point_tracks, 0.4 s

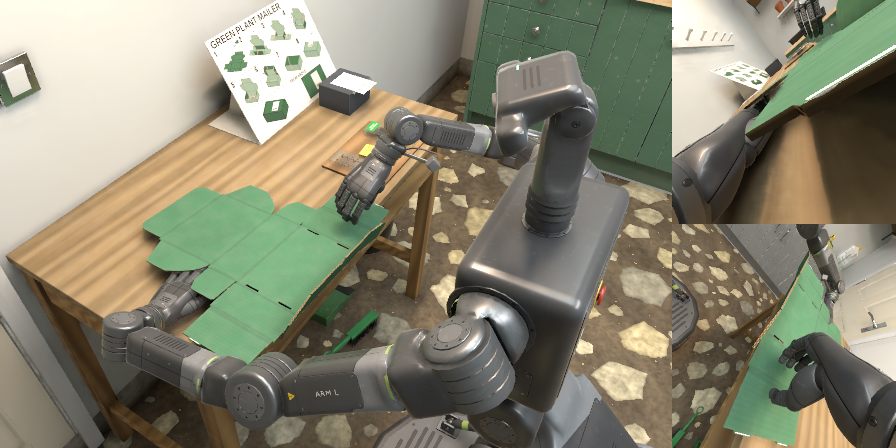R 56 -28 1315, -20 61 77, -60 55 -58, 42, tips 15 18 125, 21 75 125, 4 75 125, -13 76 121, -28 78 109. L -297 189 1219, 17 39 90, -35 88 -32, 30, tips 56 -104 74, 26 -143 97, 4 -153 102, -18 -145 98, -40 -123 85. Base. Camera 1767, 0 -73 -69
0: (372.1, 176.1, 1.223)
1: (366.8, 203.9, 1.333)
2: (351.4, 218.2, 1.297)
3: (0.015, 0.018, 0.125)
4: (0.021, 0.075, 0.125)
5: (0.004, 0.075, 0.125)
6: (-0.013, 0.076, 0.121)
7: (-0.028, 0.078, 0.109)
10: (172.5, 295.6, 1.111)
11: (191.3, 322.1, 1.211)
12: (201.3, 300.6, 1.227)
13: (0.056, -0.104, 0.074)
14: (0.026, -0.143, 0.097)
15: (0.004, -0.153, 0.102)
16: (-0.018, -0.145, 0.098)
17: (-0.040, -0.123, 0.085)
base: (0.000, 0.000, 0.000)

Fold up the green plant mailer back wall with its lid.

0: (327.5, 190.9, 1.173)
1: (335.4, 223.8, 1.275)
2: (315.7, 238.0, 1.243)
4: (0.022, 0.075, 0.126)
5: (0.004, 0.076, 0.126)
6: (-0.013, 0.075, 0.121)
10: (172.1, 296.0, 1.110)
11: (191.0, 322.4, 1.211)
12: (200.9, 300.9, 1.226)
14: (0.026, -0.144, 0.096)
16: (-0.018, -0.145, 0.097)
